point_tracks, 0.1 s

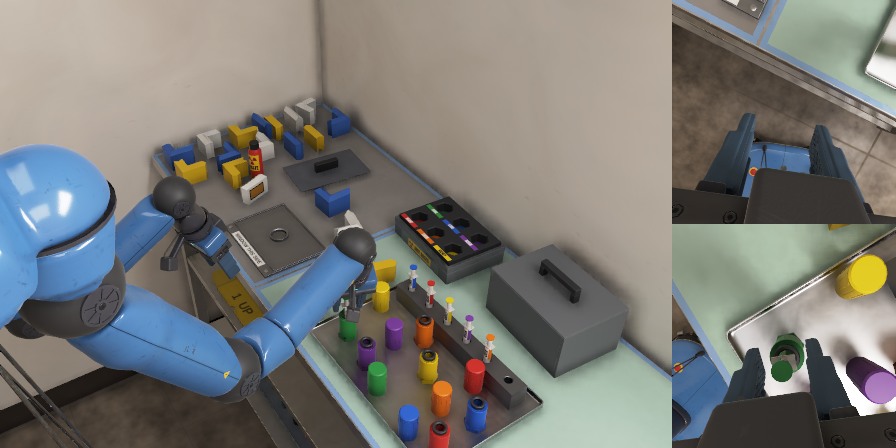R 22 159 1415, -5 52 85, 98 -14 15, 38. L -229 81 1397, 25 58 78, 74 41 -54, 50. Base. Camera 1104, -3 -78 -62
0: (350.0, 274.0, 1.313)
1: (332.0, 303.1, 1.411)
2: (359.8, 298.5, 1.420)
10: (197.2, 229.4, 1.304)
11: (232.9, 270.9, 1.378)
12: (210.5, 255.8, 1.416)
base: (0.000, 0.000, 0.000)

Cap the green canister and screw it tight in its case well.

0: (350.7, 265.0, 1.297)
1: (329.3, 296.3, 1.393)
2: (363.1, 290.4, 1.404)
